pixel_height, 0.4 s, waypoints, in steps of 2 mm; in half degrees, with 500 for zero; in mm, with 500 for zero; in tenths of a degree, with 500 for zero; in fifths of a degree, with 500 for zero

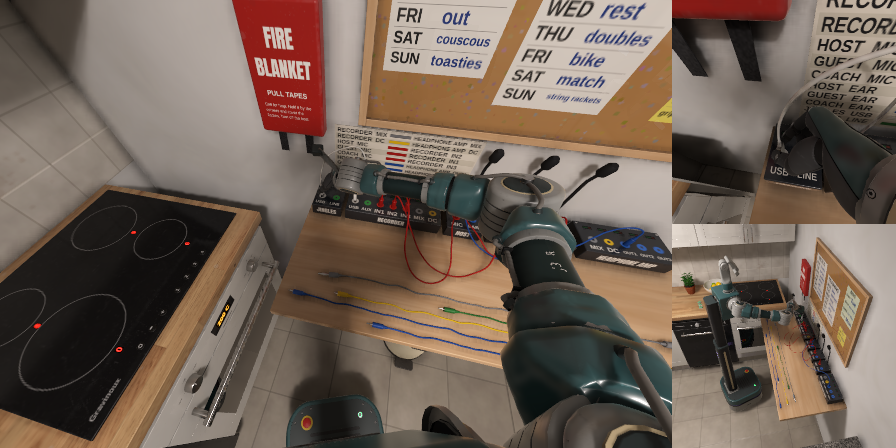R -43 541 569, -56 82 13, 36 9 93, 2, tips 19 35 124, 16 60 125, 6 45 63, -11 44 55, -22 42 50. Base. Head -7 52. Camera 1537, 0 78 62, 100 0 0

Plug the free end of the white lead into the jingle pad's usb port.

R322194488499500499498t499529487i505471486m500500500r500500500l500500500 B500500500
